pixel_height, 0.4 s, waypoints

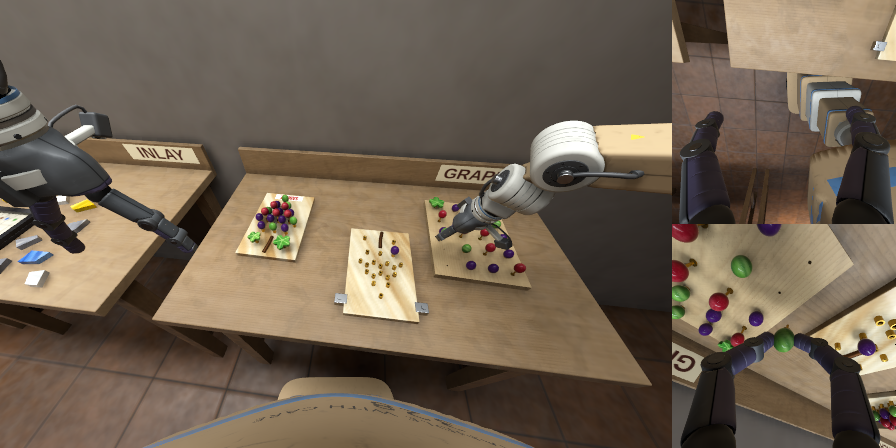R 294 454 377, -3 92 38, -85 17 -49, 18, tips 0 -18 146, 0 17 146. L -272 237 176, 0 100 0, 100 0 1, 126, tips 0 75 146, 0 -74 147. Base. Camera 558, 0 75 67, 100 0 0

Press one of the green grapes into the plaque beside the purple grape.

R390235102499503500485t500513495i500481492 L127243320500500500500 B500500500
